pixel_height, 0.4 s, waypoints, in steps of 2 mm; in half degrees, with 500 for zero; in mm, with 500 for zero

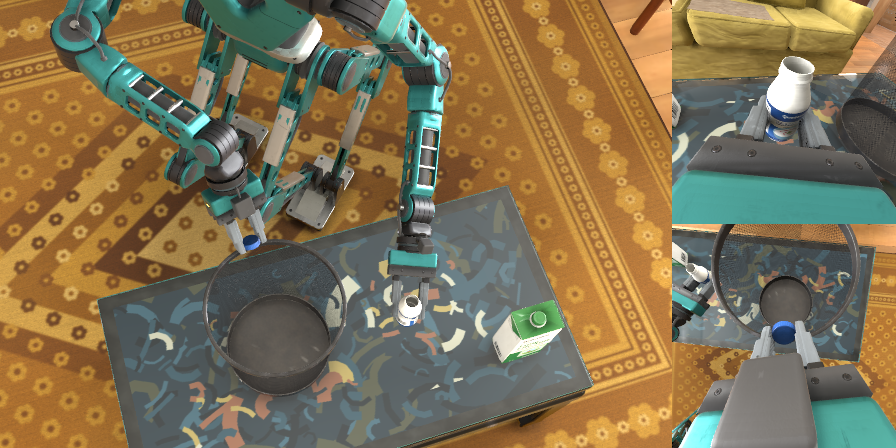R -108 1424 570, 24 85 -47, -84 -7 -54, 32. L 202 1654 508, -7 32 -94, -100 0 7, 42. Camera 2181, 3 92 39, 100 -3 0

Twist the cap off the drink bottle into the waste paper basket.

R255259380490500490468 L437336249500469500490
